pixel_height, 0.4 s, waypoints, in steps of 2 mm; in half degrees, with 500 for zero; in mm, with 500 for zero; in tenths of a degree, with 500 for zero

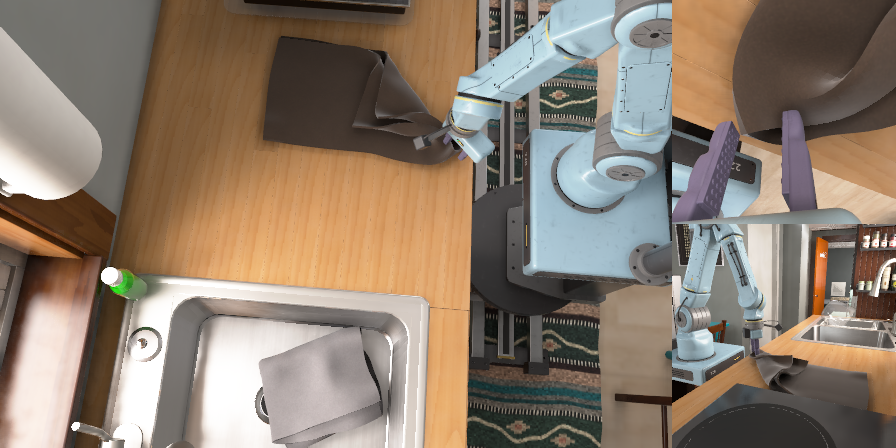R 236 1106 494, -8 100 2, -64 -6 77, 34. Base. Camera 2057, 0 96 27, 100 0 0

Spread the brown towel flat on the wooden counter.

R448130497502488499504 B500500500
